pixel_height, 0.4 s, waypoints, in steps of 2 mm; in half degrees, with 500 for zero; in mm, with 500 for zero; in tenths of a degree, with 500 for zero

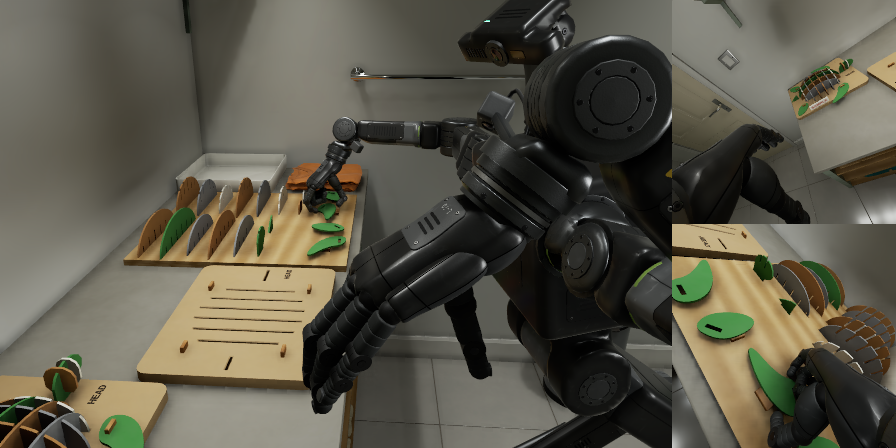R -28 542 1431, 18 98 -5, -92 15 -36, 35, tips 15 13 111, 15 81 111, 6 44 74, -10 40 66, -21 39 59. L 46 252 335, 0 100 0, 100 0 10, 96, tips 15 12 123, 21 -106 124, 4 -106 125, -13 -107 122, -28 -104 102. Base. Camera 1362, 0 38 93, 100 1 0

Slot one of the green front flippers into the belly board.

R327210409500500501499t501503497i500498498m500500500r500500500l499500501 L401369555 B500500500
